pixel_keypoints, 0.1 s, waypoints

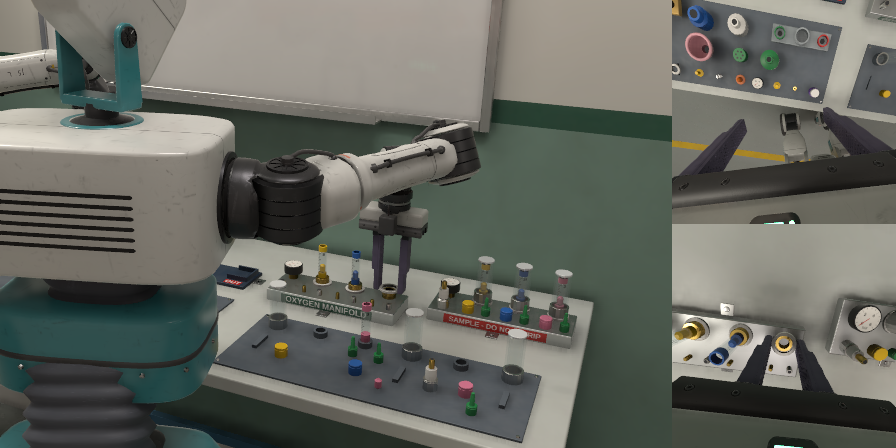R 110 123 1498, -3 94 34, 92 16 -36, 40. L -417 -26 1296, -3 94 34, 100 6 -8, 128. Base. Camera 1435, 3 -94 -34

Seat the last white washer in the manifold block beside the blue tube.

R555513502540591501564599503 L259378500 B500500500
